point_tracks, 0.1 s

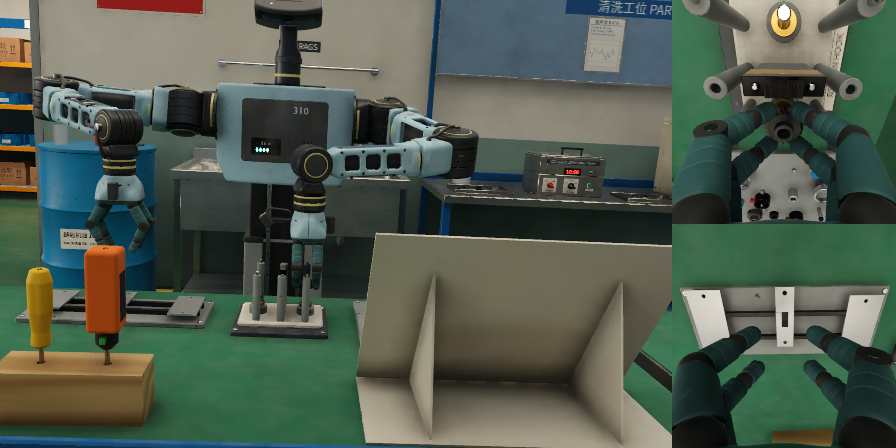R -411 37 1190, -5 98 20, 100 4 4, 39, tips 18 -28 131, 19 27 131, -19 27 131, -19 -27 131. L -56 105 1178, -5 98 20, -4 -20 98, 10, tips 19 13 131, 19 -14 130, -19 -14 131, -19 14 130. Base. Camera 415, 5 -98 -19
0: (119.0, 180.1, 1.167)
1: (104.8, 241.7, 1.189)
2: (135.8, 242.9, 1.192)
3: (0.018, -0.028, 0.131)
4: (0.019, 0.027, 0.131)
5: (-0.019, 0.027, 0.131)
6: (-0.019, -0.027, 0.131)
10: (308.0, 216.3, 1.155)
11: (305.4, 276.1, 1.193)
12: (305.2, 280.7, 1.163)
13: (0.019, 0.013, 0.131)
14: (0.019, -0.014, 0.130)
15: (-0.019, -0.014, 0.131)
16: (-0.019, 0.014, 0.130)
base: (0.000, 0.000, 0.000)

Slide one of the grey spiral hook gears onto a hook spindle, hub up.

0: (119.0, 180.1, 1.167)
1: (104.6, 241.7, 1.189)
2: (135.9, 242.9, 1.192)
3: (0.019, -0.028, 0.131)
4: (0.019, 0.028, 0.131)
5: (-0.019, 0.028, 0.131)
10: (308.0, 216.1, 1.155)
11: (305.3, 276.7, 1.188)
12: (305.2, 279.8, 1.168)
13: (0.019, 0.004, 0.127)
14: (0.020, -0.002, 0.125)
15: (-0.018, 0.000, 0.125)
16: (-0.018, 0.000, 0.125)
